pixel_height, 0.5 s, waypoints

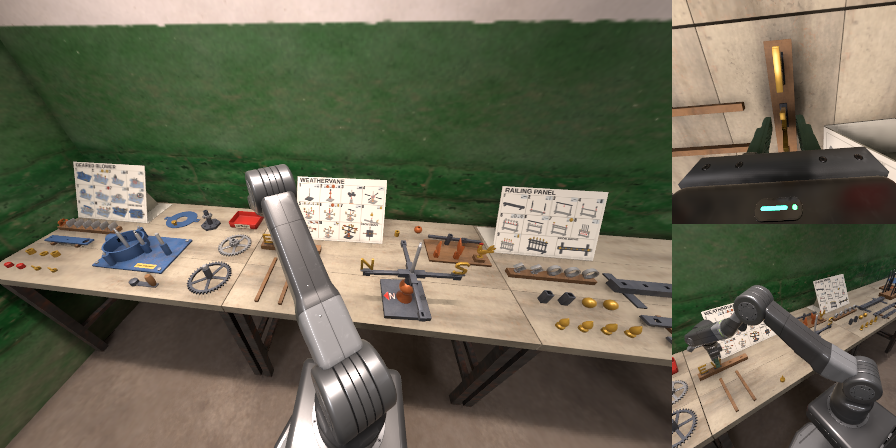R -242 679 765, 0 100 0, 12 0 99, 34. Base. Head 7 38. Camera 736, 0 61 79, 100 0 0

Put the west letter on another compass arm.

R282240046500500500466 B500500500 E499500
